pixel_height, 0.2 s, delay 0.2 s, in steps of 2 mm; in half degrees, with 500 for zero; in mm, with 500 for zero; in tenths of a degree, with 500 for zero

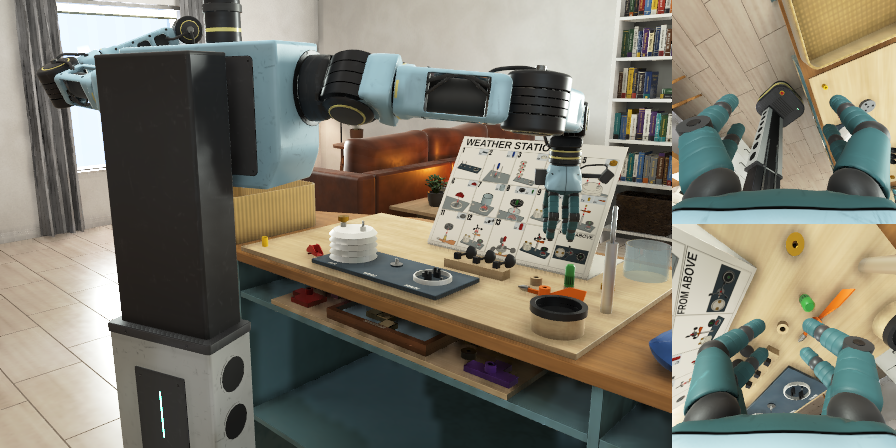R 439 304 1169, -2 100 0, -21 0 -98, 38, tips 18 -27 131, 19 27 131, -19 27 131, -19 -27 131. L -354 105 1516, 0 100 0, 94 0 33, 94, tips 19 55 131, 19 -55 131, -19 -55 131, -19 55 131. Base. Camera 1292, 0 23 97, 100 2 0

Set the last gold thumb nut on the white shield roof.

R599261467500480498501i500500500m500500500r500500500 L193123594500500500501t500501500i500500499r500500500 B500500500
